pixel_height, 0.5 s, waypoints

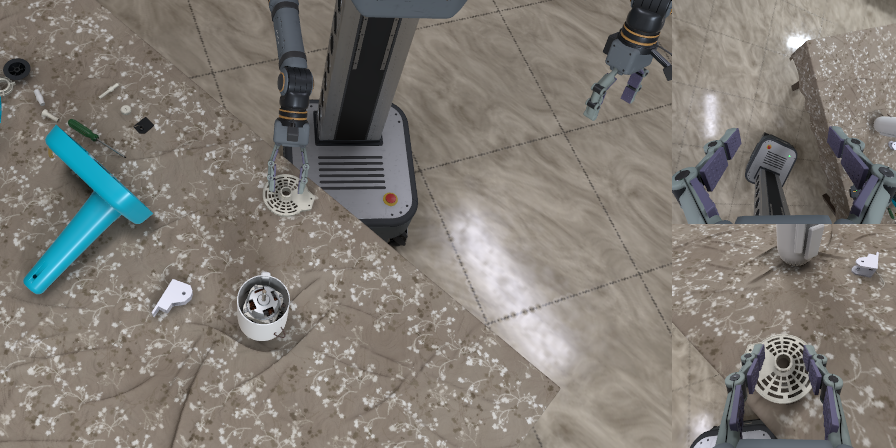R 60 1499 785, -3 64 -77, -100 0 4, 52. L 649 1124 786, 0 92 -39, -81 -23 -53, 106. Camera 1549, 10 90 42, 99 -11 0

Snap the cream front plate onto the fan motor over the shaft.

R285187030 L607108425500500500500
